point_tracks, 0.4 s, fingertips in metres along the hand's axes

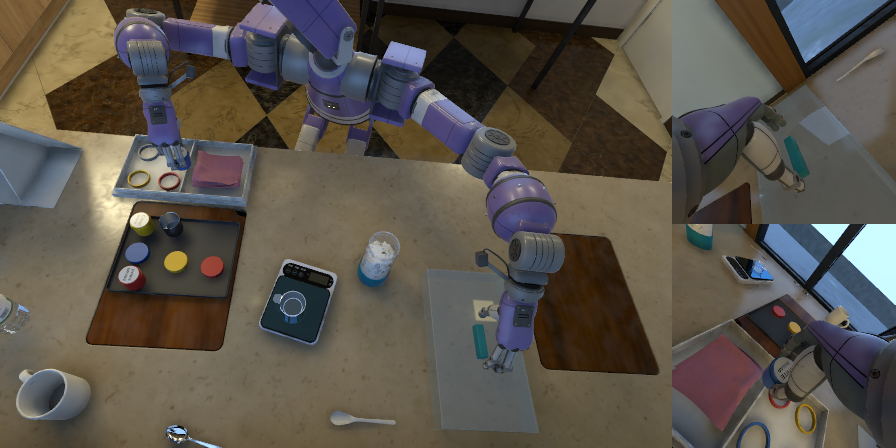R -386 -170 917, -9 50 86, 19 86 -48, 40, tips 15 18 124, 24 74 125, 6 74 125, -10 42 56. L 311 235 762, -9 50 86, 4 -86 50, 88, tips 15 5 124, 24 -98 126, 7 -98 125, -10 -40 66. Base. Camera 1697, 9 -50 -86
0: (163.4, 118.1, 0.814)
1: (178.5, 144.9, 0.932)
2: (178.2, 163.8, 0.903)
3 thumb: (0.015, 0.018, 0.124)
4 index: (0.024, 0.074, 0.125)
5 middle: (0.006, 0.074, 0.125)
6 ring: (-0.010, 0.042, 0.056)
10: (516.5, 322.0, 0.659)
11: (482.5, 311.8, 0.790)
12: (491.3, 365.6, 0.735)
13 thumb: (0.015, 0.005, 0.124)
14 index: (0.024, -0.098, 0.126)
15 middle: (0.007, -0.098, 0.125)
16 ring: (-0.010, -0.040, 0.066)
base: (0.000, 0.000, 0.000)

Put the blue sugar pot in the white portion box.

0: (152.1, 95.5, 0.845)
1: (168.5, 126.3, 0.959)
2: (167.1, 139.6, 0.937)
3 thumb: (0.016, 0.036, 0.120)
4 index: (0.023, 0.064, 0.124)
5 middle: (0.005, 0.066, 0.122)
10: (516.5, 322.0, 0.659)
11: (482.5, 311.9, 0.789)
12: (491.4, 365.5, 0.735)
14 index: (0.023, -0.098, 0.125)
